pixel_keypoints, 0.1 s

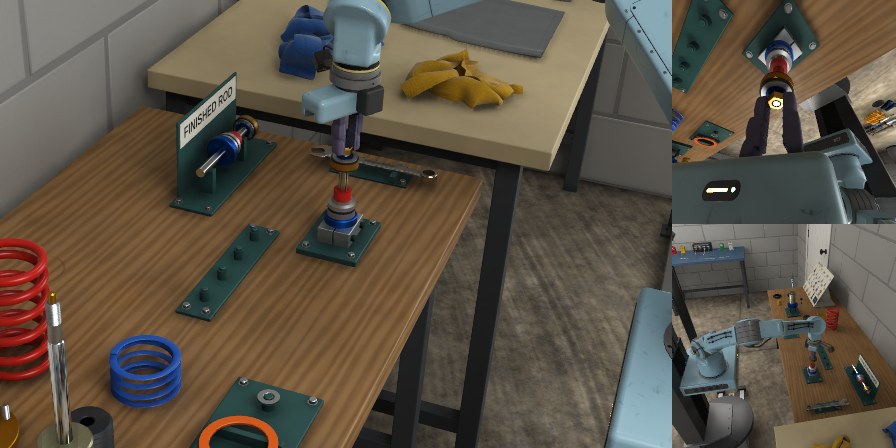R 20 -115 1555, -6 86 51, 75 -30 59, 16. Camera 860, 6 -86 -51

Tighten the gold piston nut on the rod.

R520258499508379504521377494
